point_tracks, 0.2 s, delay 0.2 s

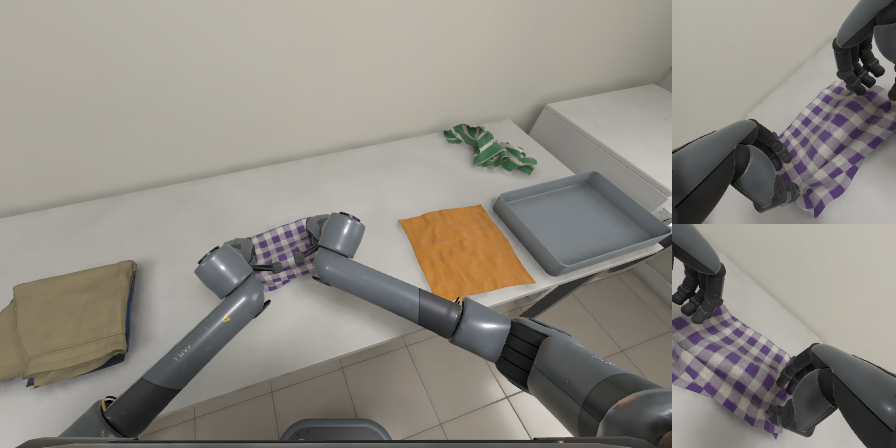R -44 60 758, -2 60 80, -37 -75 55, 26, tips 17 26 123, 25 68 125, 6 68 124, -14 68 121. L -210 110 719, -2 60 80, 27 77 -57, 27, tips 17 -25 124, 25 -68 124, 6 -68 124, -14 -68 121. Base. Head 0 52. Camera 1504, 0 -62 -78
0: (316.3, 218.0, 0.662)
1: (321.0, 253.4, 0.746)
2: (315.1, 239.3, 0.771)
3: (0.017, 0.026, 0.123)
4: (0.025, 0.068, 0.125)
5: (0.006, 0.068, 0.124)
6: (-0.014, 0.068, 0.121)
10: (237.8, 240.8, 0.623)
11: (250.5, 276.1, 0.706)
12: (248.7, 259.6, 0.732)
13: (0.017, -0.025, 0.124)
14: (0.025, -0.068, 0.124)
15: (0.006, -0.068, 0.124)
16: (-0.014, -0.068, 0.121)
base: (0.000, 0.000, 0.000)
head: (-0.001, 0.902)

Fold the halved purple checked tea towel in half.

0: (322.0, 211.6, 0.674)
1: (325.9, 247.2, 0.758)
2: (320.3, 233.4, 0.783)
5: (0.006, 0.069, 0.124)
6: (-0.015, 0.068, 0.121)
10: (245.0, 232.5, 0.637)
11: (256.4, 268.1, 0.719)
12: (254.8, 252.2, 0.746)
14: (0.026, -0.068, 0.124)
16: (-0.015, -0.069, 0.121)
base: (-0.016, 0.000, 0.034)
head: (-0.003, 0.902)
